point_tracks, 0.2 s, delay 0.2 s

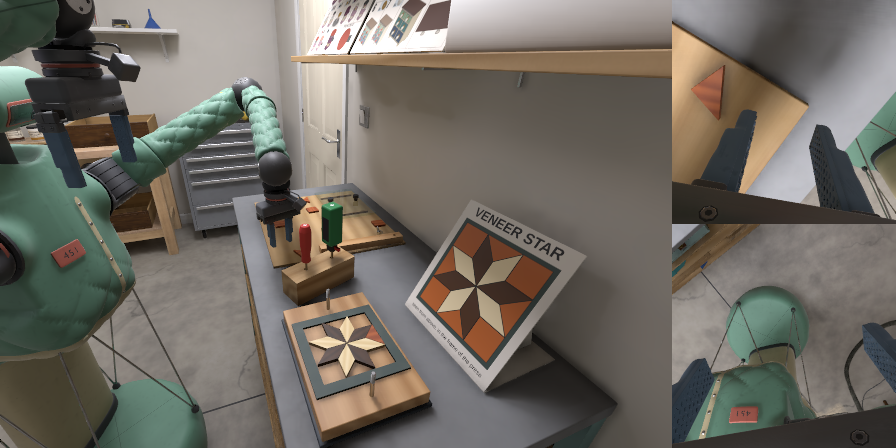R -345 -87 483, 0 89 45, -2 45 -89, 110. L -156 45 926, 0 89 45, -79 28 -55, 41. Camera 553, 0 -89 -45
0: (74.4, 75.9, 0.429)
1: (129.0, 152.9, 0.541)
2: (70.9, 178.9, 0.426)
10: (276.8, 199.8, 0.872)
11: (270.6, 242.0, 0.909)
12: (289.3, 235.5, 0.942)

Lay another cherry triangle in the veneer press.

0: (75.0, 75.8, 0.430)
1: (129.5, 152.8, 0.542)
2: (71.5, 178.6, 0.426)
10: (298.0, 202.4, 0.932)
11: (291.4, 241.9, 0.970)
12: (308.1, 235.6, 1.004)
